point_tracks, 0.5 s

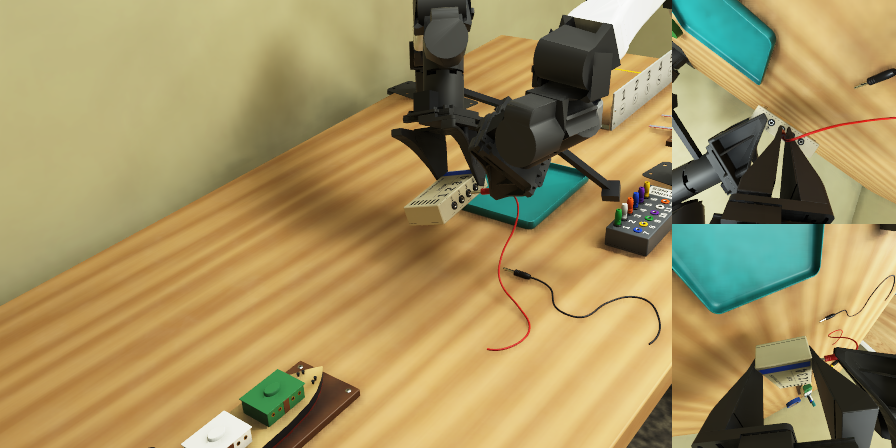R 180 -63 1198, -1 100 -6, 71 -4 -70, 60. L 219 -43 1124, -48 29 82, -39 77 -50, 7. Camera 629, -8 -87 -49
0: (461.2, 95.2, 1.205)
1: (439.3, 180.6, 1.226)
2: (484.9, 176.3, 1.169)
10: (562.1, 158.8, 1.025)
11: (495.6, 198.2, 1.117)
12: (501.6, 183.0, 1.131)

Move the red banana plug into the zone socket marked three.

0: (460.9, 94.9, 1.205)
1: (441.4, 180.0, 1.222)
2: (481.3, 176.2, 1.173)
10: (558.9, 158.4, 1.026)
11: (493.2, 195.9, 1.119)
12: (497.8, 184.8, 1.129)
